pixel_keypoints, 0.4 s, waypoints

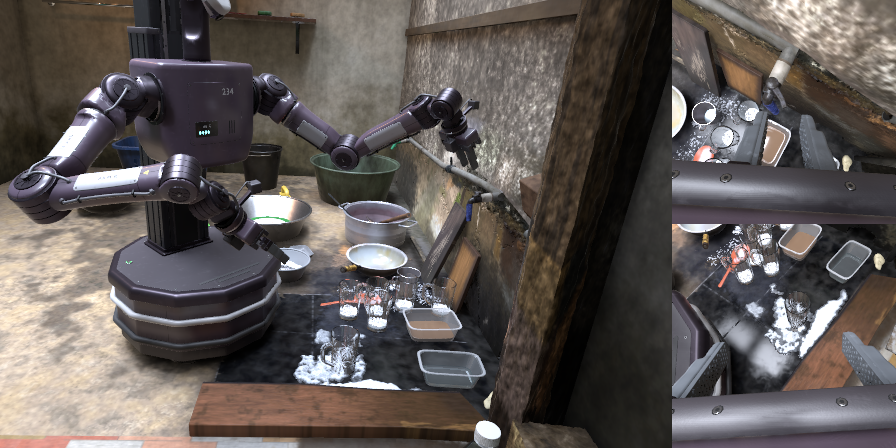R -159 60 1075, 48 52 71, 67 30 -68, 110. L 390 -177 1334, 46 69 57, 49 34 -80, 31. Camera 895, 6 -93 -36

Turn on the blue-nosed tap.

R401530519417552517448582518 L616388515
